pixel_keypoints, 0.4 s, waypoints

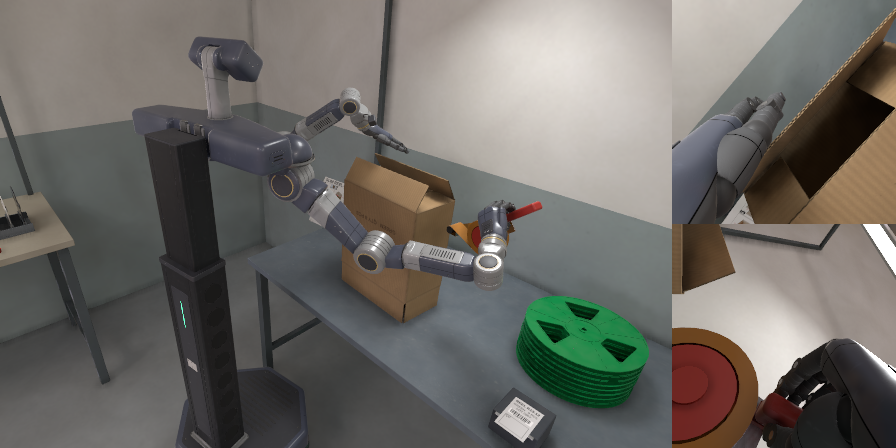R 459 -14 1141, 74 -14 65, -36 -91 22, 16, tips 16 30 124, 21 61 125, 4 61 125, -12 59 121, -27 59 110. L 154 -218 1436, 0 88 48, -92 19 -35, 30, tips 55 -104 74, 26 -143 96, 4 -154 102, -18 -145 97, -40 -122 85. Base. Camera 996, 2 -89 -46

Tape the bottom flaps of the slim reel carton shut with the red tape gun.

R643499500667495501663484498t503531488i499486495m500495498r501493497l500500500 L545353500538406501549403498t501499500i500500500m500500500r500500500l500500501 B500500500
